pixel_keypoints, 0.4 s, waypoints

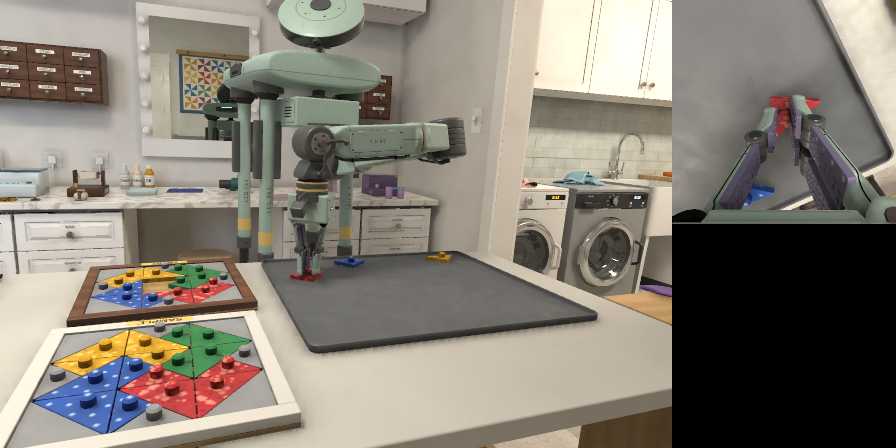R -53 84 909, -4 98 19, -95 -10 28, 13. Base. Camera 293, 4 -98 -19

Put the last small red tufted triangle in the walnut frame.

R475458496478546498469545494 B500500500
